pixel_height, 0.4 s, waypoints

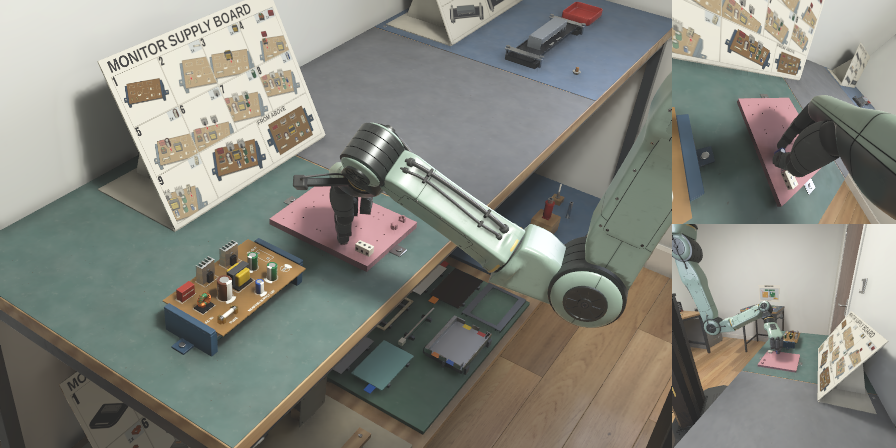R 59 839 1129, 0 100 3, -5 -3 100, 0, tips 20 42 149, 22 69 151, 8 53 84, -13 48 74. Camera 876, 3 59 81, 100 -6 0

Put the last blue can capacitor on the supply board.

R341210078500490500500t501508498i501492497m500500495r500501496
